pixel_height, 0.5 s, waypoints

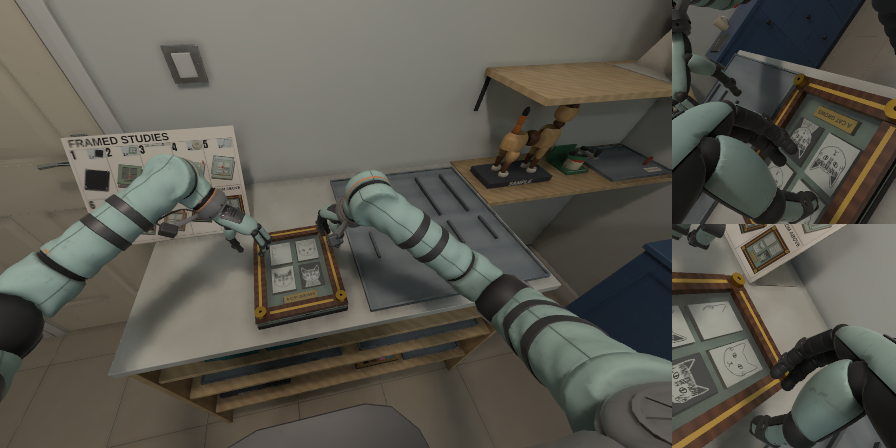R -5 450 391, 1 100 0, -59 1 81, 33, tips 12 16 104, 20 62 105, 5 62 106. L -182 449 353, 0 100 0, -100 0 5, 34, tips 13 -16 104, 20 -63 105, 5 -63 106. Base. Head -12 42. Camera 591, 1 72 69, 100 -1 0

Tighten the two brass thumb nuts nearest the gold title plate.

R333247129500407501499t500499500i499500500m500501500 L252261130500440499501t500500500i499500500m500500500 B500500500
